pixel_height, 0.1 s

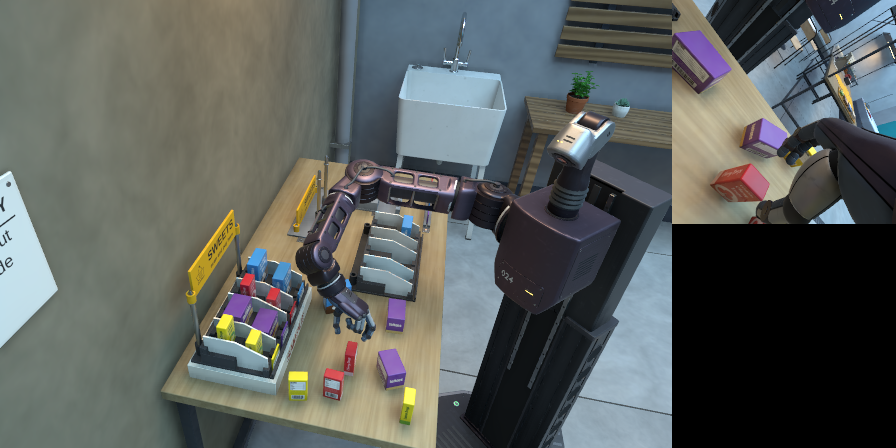R 69 846 758, -5 97 -24, 98 0 -20, 48, tips 13 9 104, 20 69 105, 5 70 105, -8 34 55, -18 33 50. Base. Camera 965, 2 58 81, 100 -4 0

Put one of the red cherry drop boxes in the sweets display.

R351338102500500500489t500506500i500495500m500495500r500500500l500500499 B500500500
